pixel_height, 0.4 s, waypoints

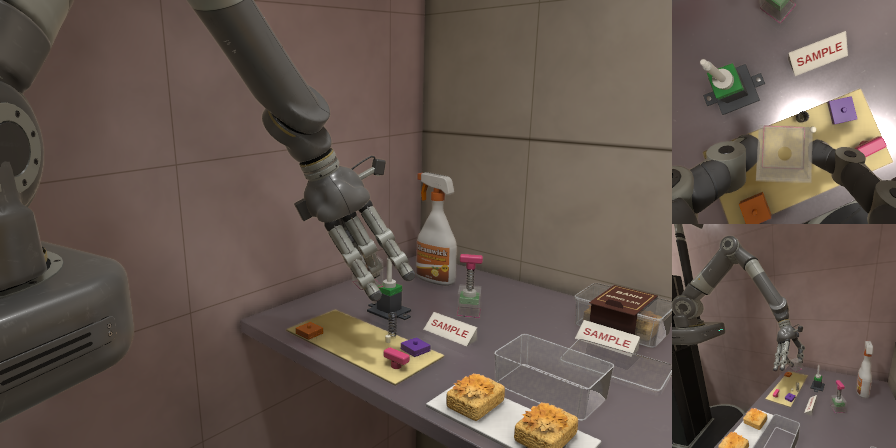R 44 314 905, 39 91 13, 32 0 -95, 36, tips 0 -30 176, 30 108 171, 0 29 177, -30 104 173. Camera 454, -1 26 96, 100 2 0

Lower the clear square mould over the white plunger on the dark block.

R379228180500468501485t500514496i500501500m500480494r500505496
